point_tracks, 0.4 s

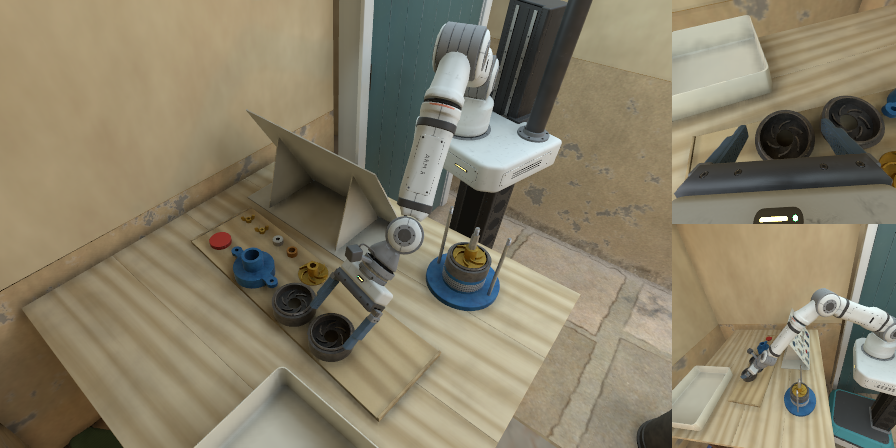R -7 194 838, -62 78 12, -57 -55 61, 105. Base. Camera 778, 0 -74 -67
0: (369.9, 275.0, 0.824)
1: (350.5, 344.4, 0.800)
2: (314.4, 300.4, 0.876)
base: (0.000, 0.000, 0.000)

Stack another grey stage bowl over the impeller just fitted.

0: (369.7, 284.2, 0.840)
1: (350.6, 352.4, 0.817)
2: (315.2, 308.5, 0.893)
